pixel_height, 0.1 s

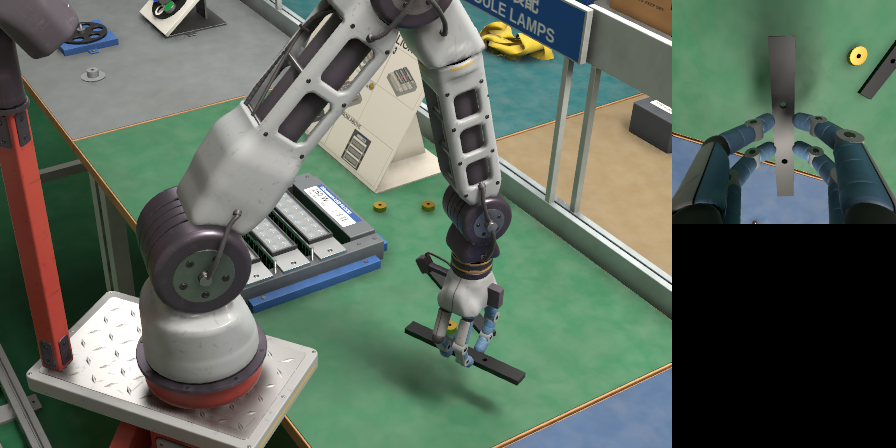R 195 1038 1200, 0 100 0, 60 0 80, 19, tips 19 -17 146, 18 17 146, -18 17 146, -18 -18 146. Base. Camera 1128, 0 56 83, 100 0 0

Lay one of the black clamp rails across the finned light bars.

R432321104500470501485t500511496i500484494m500485494r500515494
